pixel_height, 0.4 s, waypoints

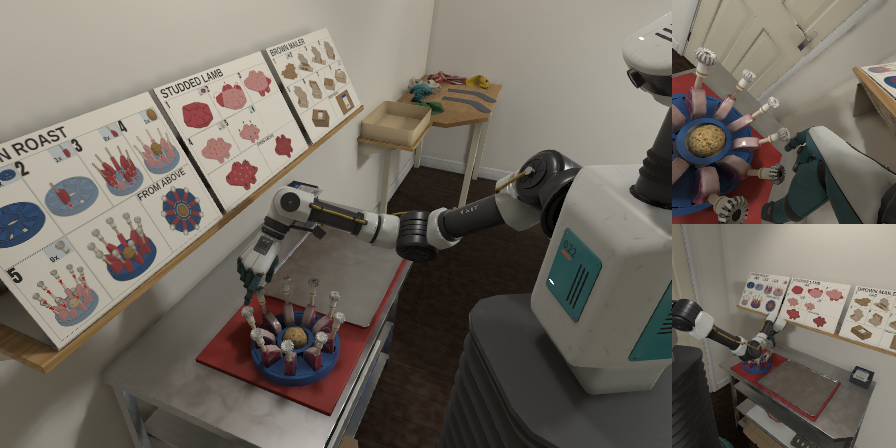R -167 723 821, -20 98 4, -40 -5 -92, 55, tips 15 0 125, 15 95 126, 7 44 74, -10 40 63, -22 39 58. Base. Camera 884, 2 54 84, 100 -3 0

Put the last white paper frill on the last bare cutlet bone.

R259273190500500499501t500500500i500500499m500500501r500500502l500500502 B500500500
